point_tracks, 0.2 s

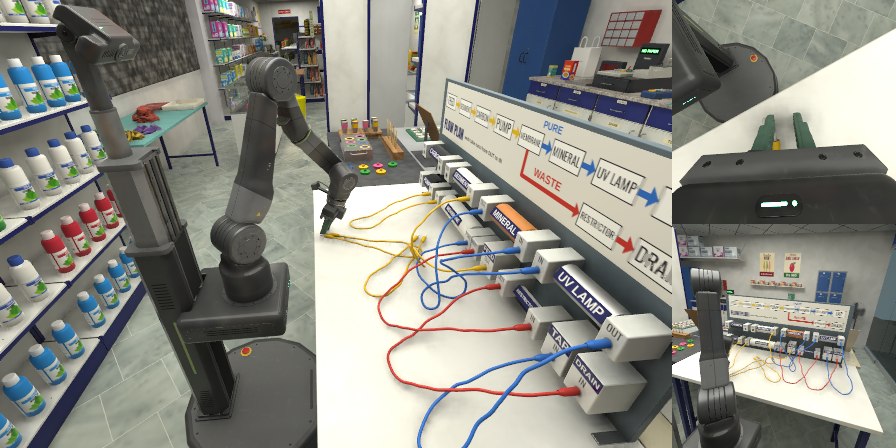R -39 19 1194, -29 76 58, 34 -49 80, 26. Base. Camera 635, -5 -86 -51
0: (333.9, 202.2, 1.124)
1: (322.0, 231.4, 1.175)
2: (326.6, 225.1, 1.212)
base: (0.000, 0.000, 0.000)

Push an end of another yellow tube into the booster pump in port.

0: (332.8, 203.6, 1.116)
1: (320.8, 233.0, 1.167)
2: (325.5, 226.6, 1.204)
